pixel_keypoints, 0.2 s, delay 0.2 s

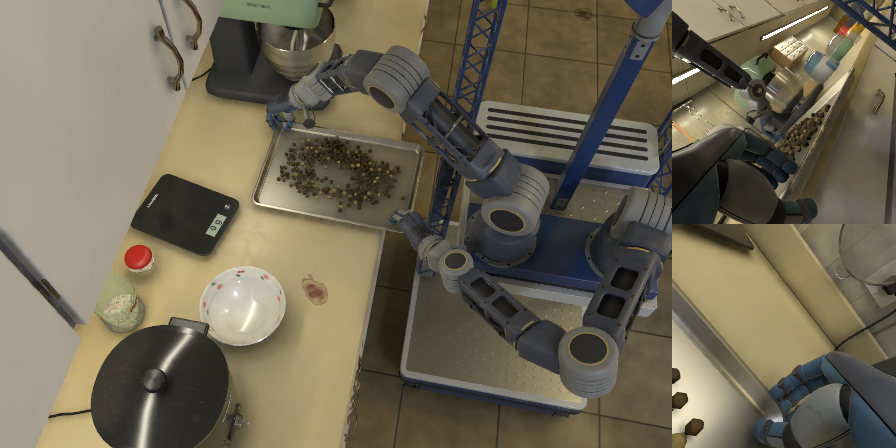R -147 -256 1704, -6 51 86, -97 -22 7, 17, tips 13 20 104, 18 53 105, 4 46 105, -11 44 102. L 163 4 1548, -30 1 95, 45 88 13, 28, tips 13 -17 105, 18 -57 106, 4 -58 105, -10 -59 102. Camera 1341, -1 -52 -86

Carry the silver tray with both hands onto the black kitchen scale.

R442307501447355501439352501t503527491i499485494m500493496r500500500 L589500500570510499565493501t500491500i500510500m500509500r500508500
